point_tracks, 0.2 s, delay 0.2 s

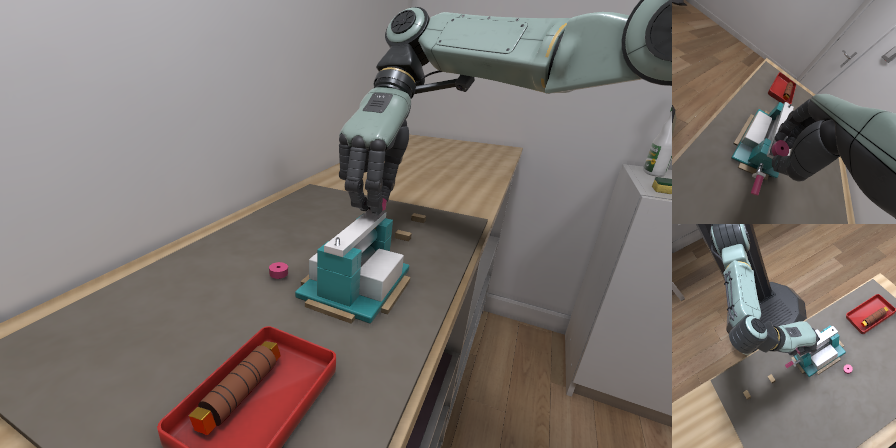R 64 -39 597, -2 91 41, -56 33 -76, 22, tips 19 35 148, 31 76 150, 8 76 149, -13 48 76. Camera 334, 2 -91 -41
0: (381.4, 119.1, 0.548)
1: (382.0, 194.1, 0.613)
2: (369.1, 201.6, 0.581)
3: (0.019, 0.035, 0.148)
4: (0.031, 0.076, 0.150)
5: (0.008, 0.076, 0.149)
6: (-0.013, 0.048, 0.076)

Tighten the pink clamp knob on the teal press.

0: (381.2, 119.3, 0.547)
1: (382.5, 196.7, 0.602)
2: (368.2, 199.3, 0.590)
3: (0.021, 0.048, 0.145)
4: (0.030, 0.070, 0.148)
5: (0.008, 0.072, 0.148)
6: (-0.013, 0.049, 0.071)
